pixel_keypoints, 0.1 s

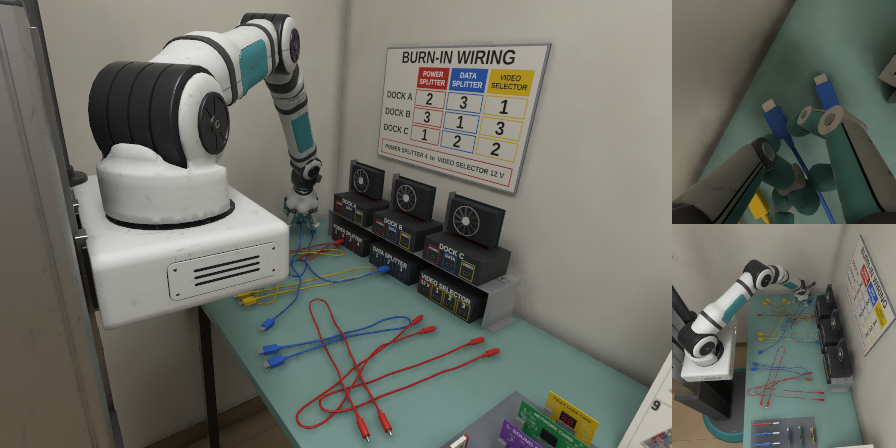R -120 -13 1272, -14 62 77, 13 78 -61, 39, tips 0 28 100, 15 -2 144, 16 22 108, -16 22 108, -13 -1 143. Base. Camera 1305, 6 -93 -36

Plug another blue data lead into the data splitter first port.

R457454477457483478457500482t500500500i483503489m500500500r500500500l517501490 B500500500
